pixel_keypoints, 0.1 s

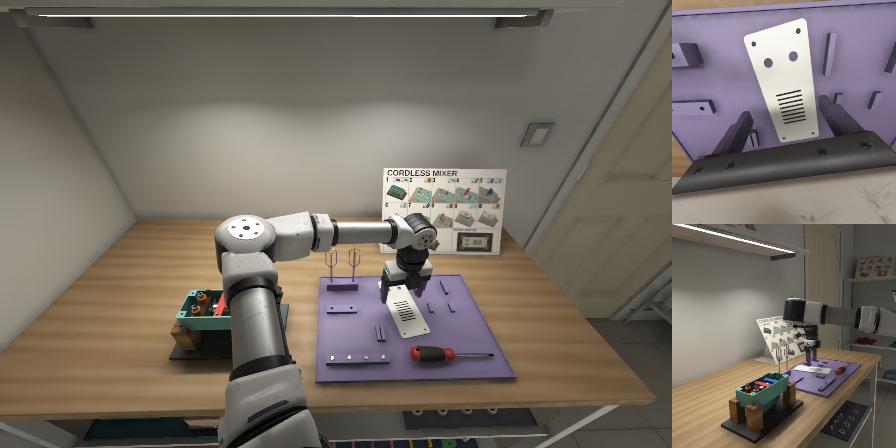R 180 196 701, -1 80 60, 98 -12 17, 92. Base. Camera 637, 0 -80 -60

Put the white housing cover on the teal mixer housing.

R574564517547614516583603516 B500500500
